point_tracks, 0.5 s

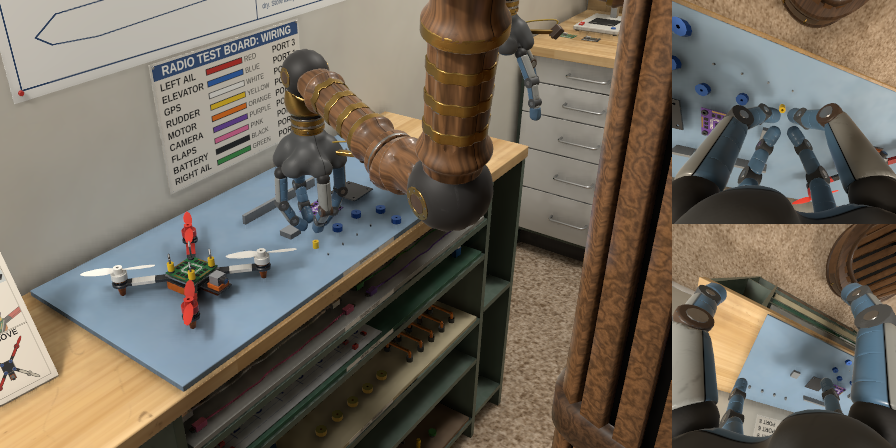R 343 -269 1546, 4 87 49, -83 30 -47, 195, tips 0 -110 179, 109 0 179, 0 109 179, -109 0 179. L -43 -9 1367, 3 87 49, 43 43 -80, 22, tips 0 21 179, 20 0 179, 0 -21 179, -21 0 179. Base. Camera 1598, -3 -87 -49
0: (499.7, 41.3, 1.487)
1: (531.0, 86.7, 1.597)
2: (457.5, 108.4, 1.496)
3: (0.000, -0.110, 0.179)
4: (0.109, 0.000, 0.179)
5: (0.000, 0.109, 0.179)
6: (-0.109, 0.000, 0.179)
10: (308.8, 159.9, 1.309)
11: (316.5, 222.8, 1.351)
12: (307.6, 213.3, 1.384)
13: (0.000, 0.021, 0.179)
14: (0.020, 0.000, 0.179)
15: (0.000, -0.021, 0.179)
16: (-0.021, 0.000, 0.179)
base: (0.000, 0.000, 0.000)

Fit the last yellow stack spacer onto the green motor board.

0: (499.8, 41.3, 1.487)
1: (531.0, 86.6, 1.596)
2: (457.5, 108.4, 1.495)
10: (309.6, 161.8, 1.311)
11: (317.5, 224.3, 1.354)
12: (308.7, 214.8, 1.387)
14: (0.021, 0.000, 0.179)
